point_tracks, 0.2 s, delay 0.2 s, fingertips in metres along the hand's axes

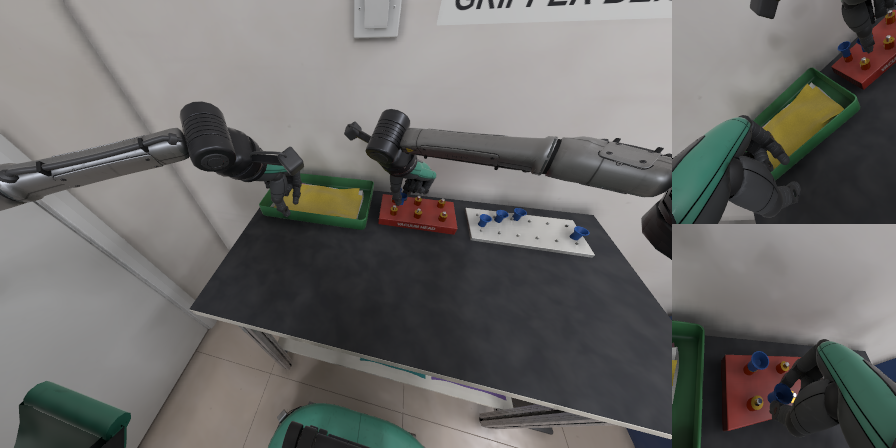R 162 -63 548, 5 69 72, 76 -50 42, 2, tips 15 34 124, 16 58 125, 7 45 63, -10 43 56, -22 41 51. L -96 -41 479, 5 68 73, -36 69 -63, 12, tips 15 -27 124, 15 -66 126, 6 -43 74, -10 -40 66, -21 -39 60. Base. Head 14 35. Camera 446, -5 -68 -73
0: (410.6, 152.2, 0.461)
1: (398.4, 199.3, 0.543)
2: (404.2, 195.2, 0.553)
3 thumb: (0.015, 0.034, 0.124)
4 index: (0.016, 0.058, 0.125)
5 middle: (0.007, 0.045, 0.063)
6 ring: (-0.010, 0.043, 0.056)
7 little: (-0.022, 0.041, 0.051)
10: (276.6, 152.4, 0.392)
11: (286.2, 208.6, 0.469)
12: (293.5, 199.0, 0.489)
13 thumb: (0.015, -0.027, 0.124)
14 index: (0.015, -0.066, 0.126)
15 middle: (0.006, -0.043, 0.074)
16 ring: (-0.010, -0.040, 0.066)
17 little: (-0.021, -0.039, 0.060)
base: (0.000, 0.000, 0.000)
head: (0.248, 0.619)

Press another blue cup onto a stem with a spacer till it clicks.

0: (402.9, 154.9, 0.470)
1: (392.3, 200.6, 0.553)
2: (397.6, 196.9, 0.561)
3 thumb: (0.017, 0.044, 0.121)
4 index: (0.017, 0.048, 0.122)
7 little: (-0.021, 0.041, 0.051)
10: (276.7, 152.4, 0.392)
11: (286.2, 208.6, 0.469)
12: (293.5, 199.0, 0.489)
13 thumb: (0.015, -0.028, 0.124)
14 index: (0.015, -0.067, 0.125)
16 ring: (-0.010, -0.040, 0.065)
